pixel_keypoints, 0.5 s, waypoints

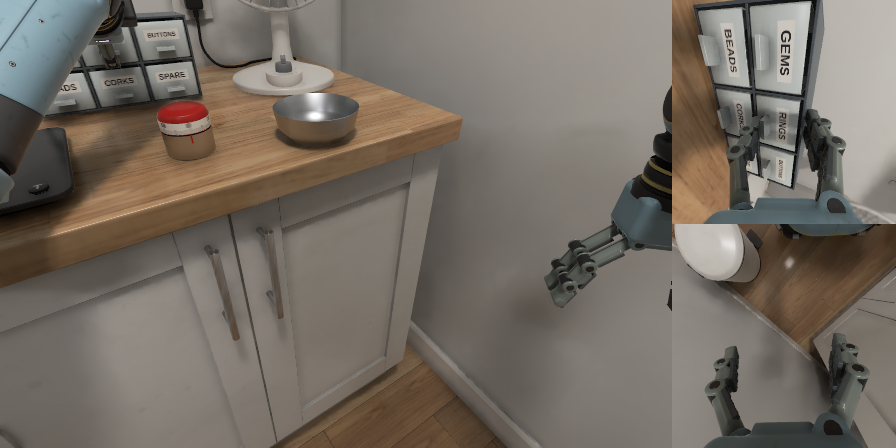R 322 91 423, -1 84 55, -98 -12 16, 104. L -357 -287 559, -44 -18 88, -18 -94 -28, 54. Camera 1080, 0 -81 -59

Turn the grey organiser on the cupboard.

R825485500 L254179486263184495278253490
